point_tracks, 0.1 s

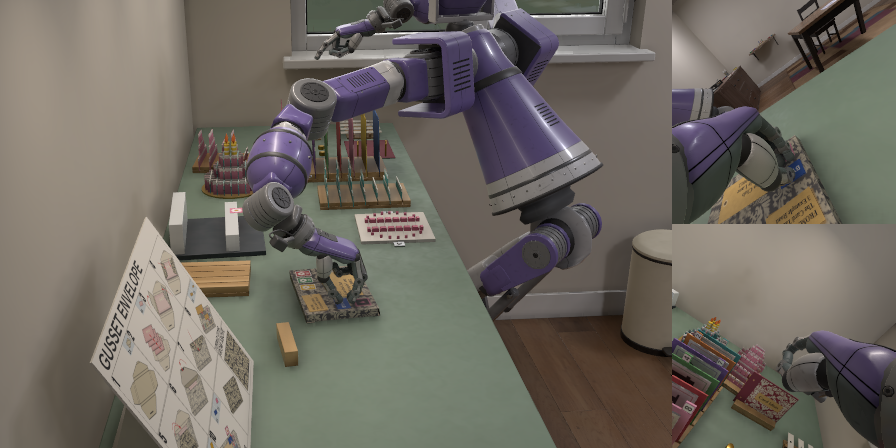R 8 -444 2328, -34 88 33, -94 -29 -19, 0, tips 33 78 94, 28 110 121, 5 40 64, -10 38 59. L 16 131 1536, 15 91 39, -97 21 -10, 8, tips 15 -36 124, 23 -58 125, 6 -58 126, -10 -40 66. Base. Camera 730, -1 -93 -37
0: (352.8, 20.4, 2.288)
1: (341.2, 63.4, 2.329)
2: (334.4, 61.0, 2.326)
3: (0.033, 0.078, 0.094)
4: (0.028, 0.110, 0.121)
5: (0.005, 0.040, 0.064)
6: (-0.010, 0.038, 0.059)
10: (333.9, 235.5, 1.489)
11: (336.5, 296.5, 1.535)
12: (351.2, 293.2, 1.538)
13: (0.015, -0.036, 0.124)
14: (0.023, -0.058, 0.125)
15: (0.006, -0.058, 0.126)
16: (-0.010, -0.040, 0.066)
base: (0.000, 0.000, 0.000)

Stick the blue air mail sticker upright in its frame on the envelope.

0: (352.9, 20.4, 2.288)
1: (341.3, 63.3, 2.329)
2: (334.5, 61.0, 2.325)
3: (0.033, 0.078, 0.095)
4: (0.028, 0.109, 0.122)
10: (333.4, 229.3, 1.489)
11: (333.7, 290.8, 1.535)
12: (352.3, 286.8, 1.539)
13: (0.016, -0.030, 0.124)
14: (0.023, -0.064, 0.125)
15: (0.006, -0.063, 0.125)
16: (-0.010, -0.040, 0.067)
